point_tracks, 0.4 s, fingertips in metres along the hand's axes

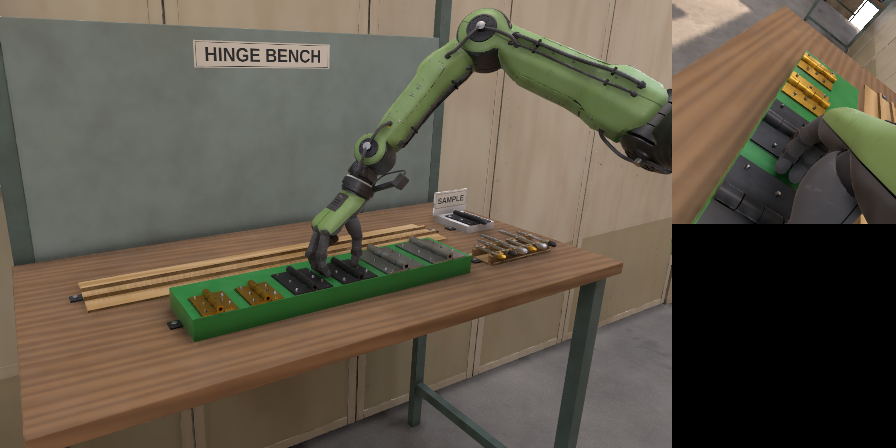R 6 78 1020, 6 94 34, -85 23 -47, 51, tips 15 14 124, 24 80 125, 6 80 125, -10 43 56. Base. Camera 431, 2 -96 -29
0: (334.1, 204.4, 0.979)
1: (353.7, 259.1, 1.037)
2: (322.2, 268.9, 1.004)
3 thumb: (0.015, 0.014, 0.124)
4 index: (0.024, 0.080, 0.125)
5 middle: (0.006, 0.080, 0.125)
6 ring: (-0.010, 0.043, 0.056)
base: (0.000, 0.000, 0.000)

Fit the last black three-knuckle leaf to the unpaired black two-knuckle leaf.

0: (333.5, 197.4, 0.984)
1: (354.5, 253.3, 1.036)
2: (322.8, 262.9, 1.002)
3 thumb: (0.015, 0.013, 0.124)
6 ring: (-0.010, 0.042, 0.059)
